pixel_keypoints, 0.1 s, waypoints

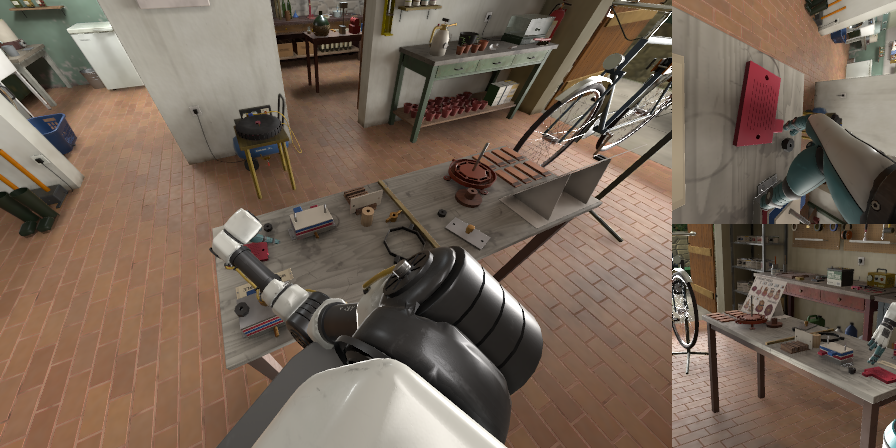R -254 51 817, 42 26 87, -87 -17 47, 96, tips 15 -12 123, 24 106 124, 6 106 125, -10 41 66, -22 39 59. Base. Head -50 49. Camera 729, 0 -66 -75

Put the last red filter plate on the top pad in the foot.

R394500510425538495409512506t500500500i500500500m500500500r500500499l500500500 B500500500 E503501
